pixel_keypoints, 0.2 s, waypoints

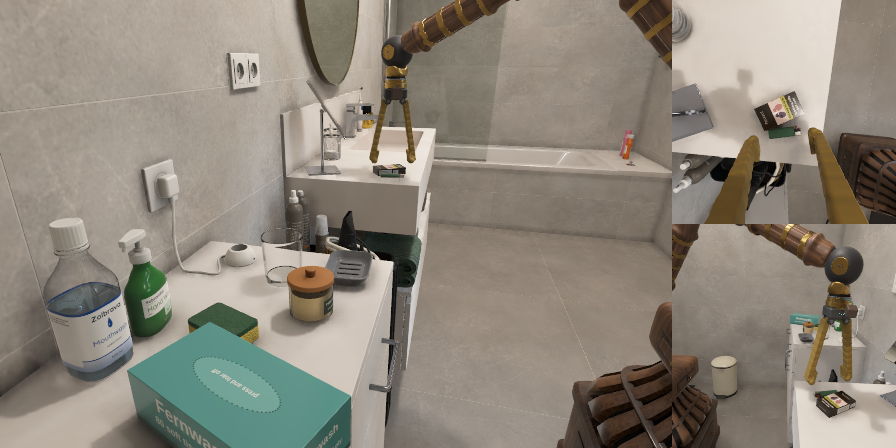R 185 -218 1372, 0 93 36, 100 0 -2, 98. Camera 367, 0 -93 -37

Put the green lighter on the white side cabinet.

R557348504537403504573404504
